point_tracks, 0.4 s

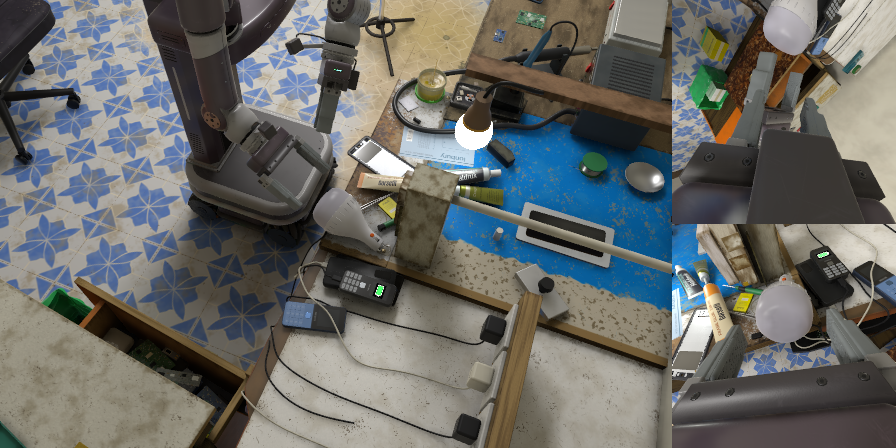R -54 -78 1143, 75 64 18, -52 73 -45, 94. L -25 -194 1111, -22 94 26, 12 29 -95, 44. Camera 1771, 1 -53 -85
0: (262.2, 144.3, 1.122)
1: (323.0, 164.7, 1.169)
2: (292.3, 204.3, 1.118)
10: (335.7, 61.7, 1.079)
11: (323.6, 126.1, 1.080)
12: (320.5, 121.9, 1.141)

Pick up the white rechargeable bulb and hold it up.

0: (262.4, 146.8, 1.128)
1: (323.0, 167.0, 1.174)
2: (292.4, 206.4, 1.123)
10: (335.9, 64.2, 1.085)
11: (323.9, 128.2, 1.086)
12: (320.8, 124.0, 1.147)
